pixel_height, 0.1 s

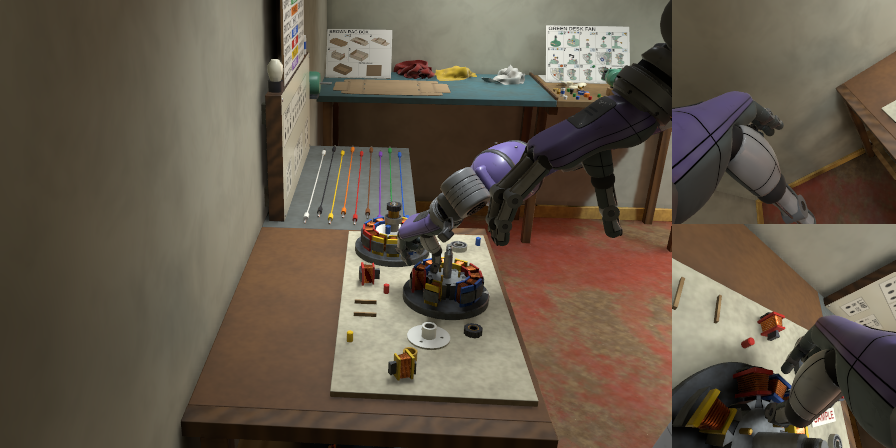R 177 608 1218, 19 95 25, -82 1 58, 25, tips 15 19 124, 15 74 125, 6 43 74, -10 40 66. L 225 269 628, 0 100 0, 100 0 0, 96, tips 15 12 123, 21 -106 124, 4 -106 125, -13 -107 122. Base. Camera 684, 0 39 92, 100 -1 0

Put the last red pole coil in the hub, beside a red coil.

R418256090498496502499t500499500i500499500m500501499r500500500 L554225415 B500500500
